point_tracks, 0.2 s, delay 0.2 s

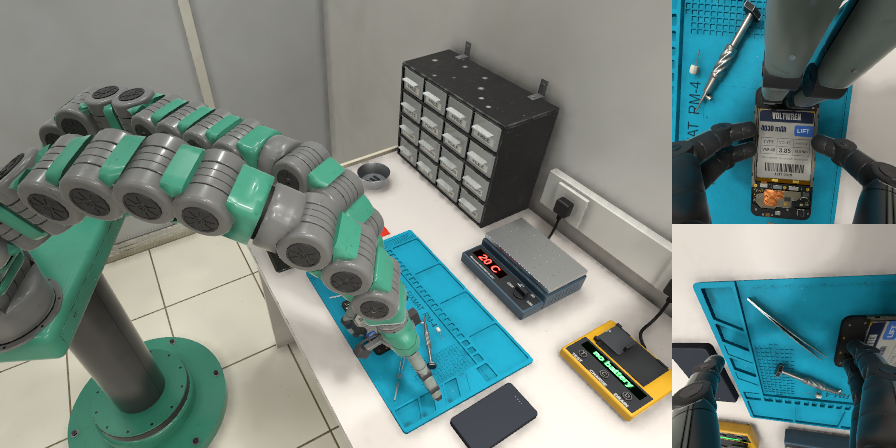R 143 264 859, 33 69 64, -44 -48 76, 126, tips 0 -75 145, 12 76 145, -12 75 147. L 88 212 947, 20 83 51, -86 40 -30, 54, tips 0 36 134, 12 -35 134, -12 -35 134. Camera 819, -4 -73 -68
0: (394.7, 327.3, 0.782)
1: (433.8, 391.1, 0.804)
2: (389.8, 336.1, 0.914)
3: (0.000, -0.075, 0.145)
4: (0.012, 0.076, 0.145)
5: (-0.012, 0.075, 0.147)
10: (367.2, 280.3, 0.885)
11: (361.9, 332.5, 0.936)
12: (391.3, 316.1, 0.958)
13: (0.000, 0.036, 0.134)
14: (0.012, -0.035, 0.134)
15: (-0.012, -0.035, 0.134)

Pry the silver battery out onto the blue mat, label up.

0: (394.1, 327.5, 0.785)
1: (433.7, 391.5, 0.805)
2: (389.9, 337.1, 0.917)
3: (0.000, -0.076, 0.145)
4: (0.012, 0.070, 0.148)
5: (-0.012, 0.074, 0.147)
10: (367.2, 282.3, 0.889)
11: (361.9, 334.2, 0.939)
12: (391.2, 317.8, 0.962)
